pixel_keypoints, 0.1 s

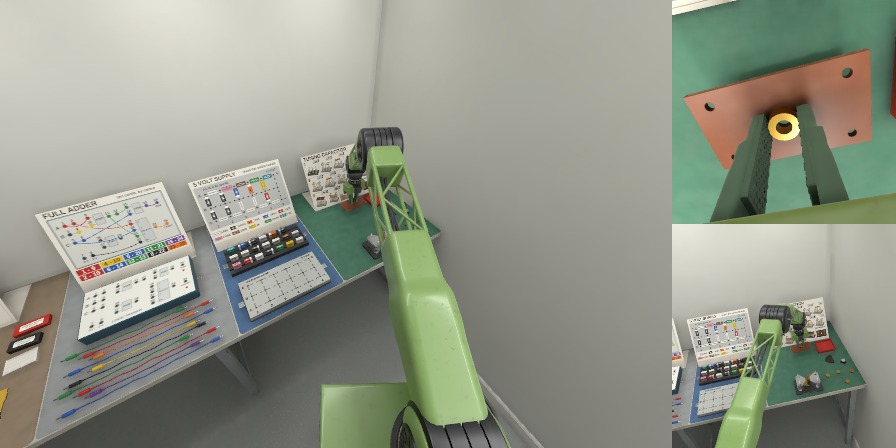R 95 -117 1380, 0 72 70, 84 -38 39, 23. Base. Head -1 44. Camera 919, 0 -72 -69

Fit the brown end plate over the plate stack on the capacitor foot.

R522442459519471463523469459 E499500
